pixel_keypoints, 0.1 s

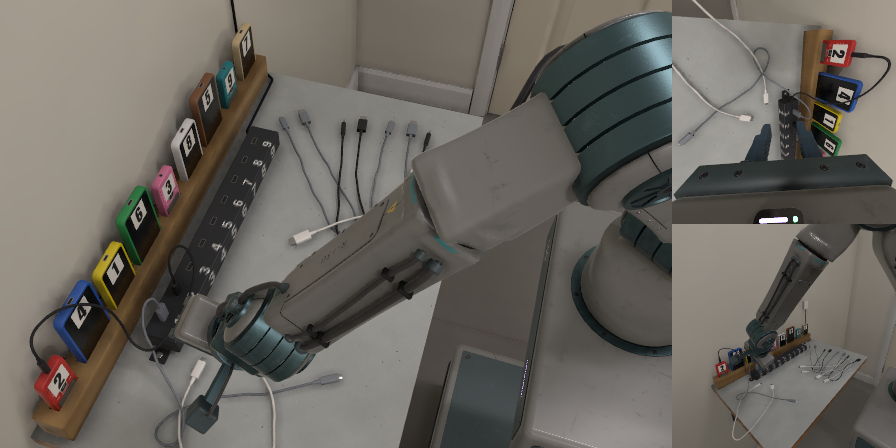R -155 136 819, -44 18 88, -83 -46 -32, 36. Base. Camera 891, -1 -58 -81

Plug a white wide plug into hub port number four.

R404669513394678513354661513 B500500500
